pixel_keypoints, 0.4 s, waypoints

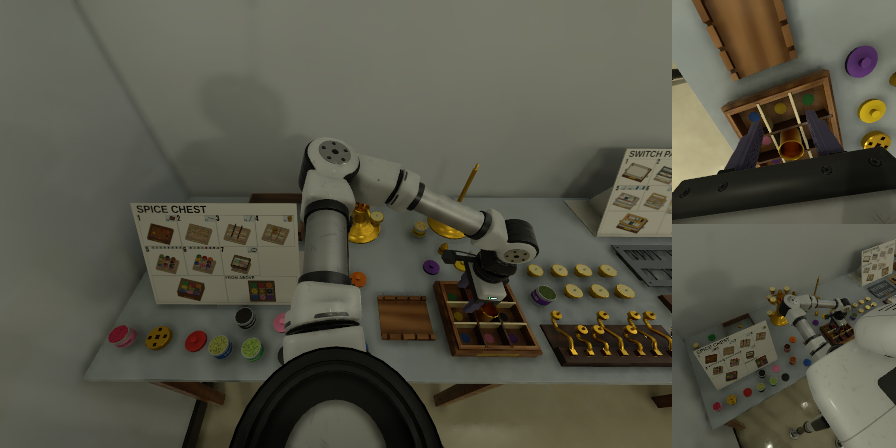R 326 181 623, 0 67 75, 12 -74 66, 56. Base. Head 0 48. Camera 697, 0 -67 -74

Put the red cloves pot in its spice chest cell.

R576553531560610531569574522 B500500500 E501501
